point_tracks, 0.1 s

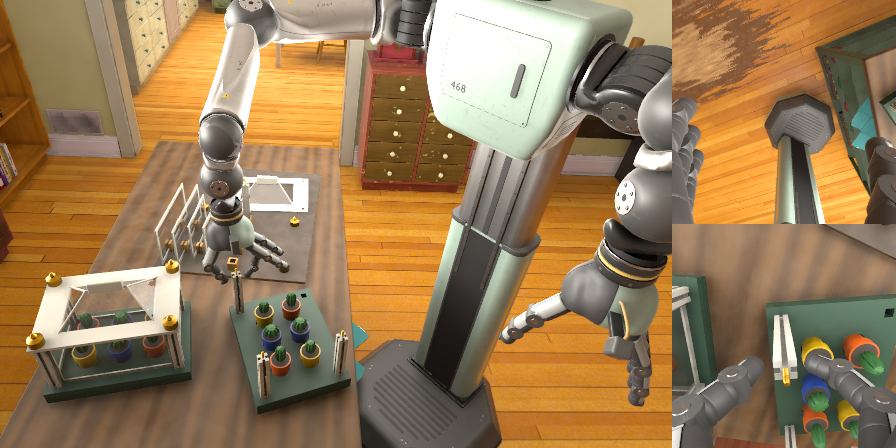R -208 103 992, -2 79 61, 93 -21 31, 32, tips 0 -25 145, 23 102 129, 0 24 146, -23 101 131. L 290 162 588, -6 78 62, -91 -30 29, 126, tips 0 76 145, 23 -74 147, 0 -74 147, -23 -74 147. Base. Camera 847, 6 -79 -61
0: (228.1, 227.2, 0.920)
1: (222.4, 276.0, 0.984)
2: (247.1, 269.9, 1.000)
3: (0.000, -0.025, 0.145)
4: (0.023, 0.102, 0.129)
5: (0.000, 0.024, 0.146)
6: (-0.023, 0.101, 0.131)
10: (611.7, 286.1, 0.514)
11: (510.7, 333.1, 0.609)
12: (636.1, 378.0, 0.567)
13: (0.000, 0.076, 0.145)
14: (0.023, -0.074, 0.147)
15: (0.000, -0.074, 0.147)
16: (-0.023, -0.074, 0.147)
base: (0.000, 0.000, 0.000)

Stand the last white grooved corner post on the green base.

0: (227.9, 209.4, 0.914)
1: (222.0, 259.4, 0.979)
2: (247.2, 253.9, 0.994)
3: (0.000, -0.026, 0.144)
5: (0.000, 0.025, 0.146)
6: (-0.023, 0.103, 0.129)
10: (611.8, 285.7, 0.514)
11: (510.9, 332.8, 0.610)
12: (636.2, 377.7, 0.567)
